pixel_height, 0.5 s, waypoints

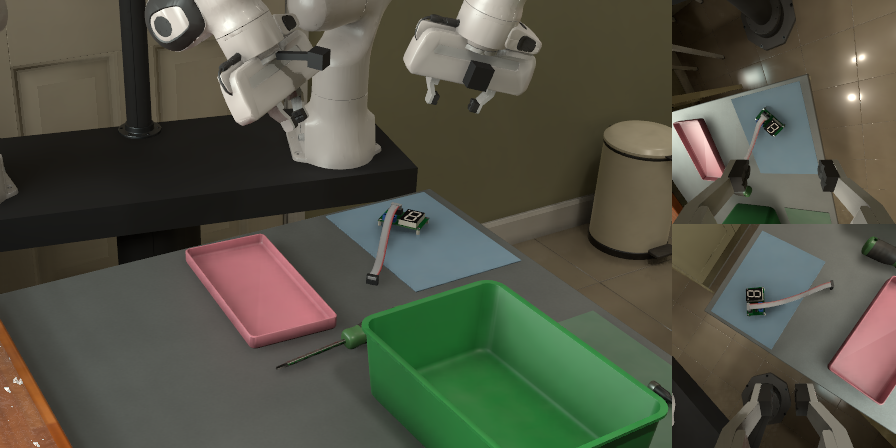R -42 620 1484, 50 85 -18, -46 9 -88, 19. L 203 612 1554, -28 96 4, 93 26 25, 60. Camera 799, 2 47 88, 100 -3 0

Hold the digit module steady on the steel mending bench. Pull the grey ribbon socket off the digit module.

R334133143488498482500 L442134148472604518500
